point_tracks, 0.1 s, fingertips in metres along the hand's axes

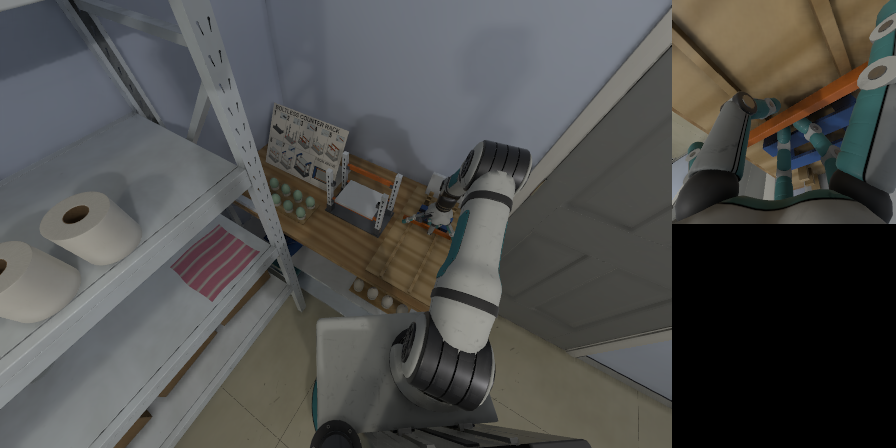R 408 19 1099, 1 57 82, 52 -70 48, 24, tips 0 -20 147, 113 -36 129, 12 16 146, -12 16 146, -112 -37 129. Base. Camera 952, 0 -57 -82
0: (439.5, 210.5, 1.000)
1: (428.5, 231.2, 1.088)
2: (432.0, 223.9, 1.110)
3 thumb: (0.000, -0.020, 0.147)
4 index: (0.113, -0.036, 0.129)
5 middle: (0.012, 0.016, 0.146)
6 ring: (-0.012, 0.016, 0.146)
7 little: (-0.112, -0.037, 0.129)
base: (0.000, 0.000, 0.000)

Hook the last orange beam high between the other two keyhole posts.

0: (439.5, 210.5, 1.000)
1: (428.6, 231.0, 1.088)
2: (431.9, 224.0, 1.109)
3 thumb: (0.000, -0.018, 0.147)
5 middle: (0.011, 0.015, 0.146)
6 ring: (-0.011, 0.015, 0.146)
